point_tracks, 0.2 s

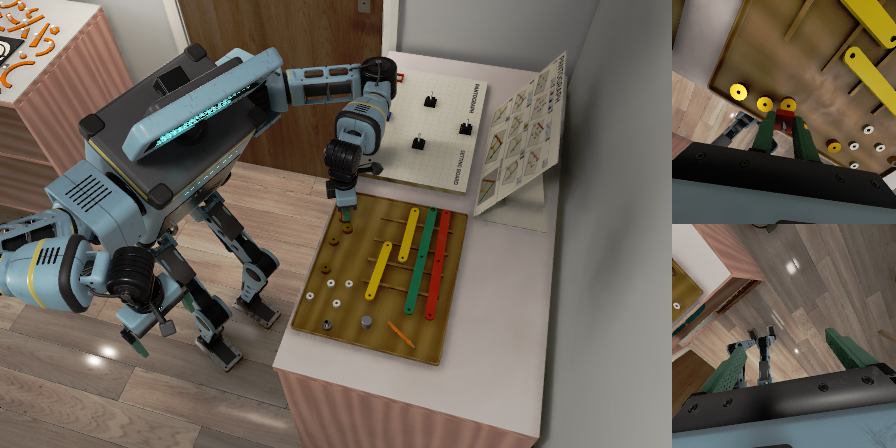R -334 205 1112, 4 59 80, -62 65 -44, 110. L 25 -32 1465, 4 59 80, 10 80 -60, 24. Base. Camera 1239, -4 -59 -80
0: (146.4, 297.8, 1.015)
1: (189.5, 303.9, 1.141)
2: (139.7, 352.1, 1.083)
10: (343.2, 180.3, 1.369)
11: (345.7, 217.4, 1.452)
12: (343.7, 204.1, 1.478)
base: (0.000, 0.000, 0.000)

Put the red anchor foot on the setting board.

0: (146.5, 297.8, 1.015)
1: (189.5, 304.0, 1.141)
2: (139.7, 352.1, 1.083)
10: (344.9, 163.8, 1.401)
11: (346.7, 199.9, 1.486)
12: (345.5, 188.7, 1.509)
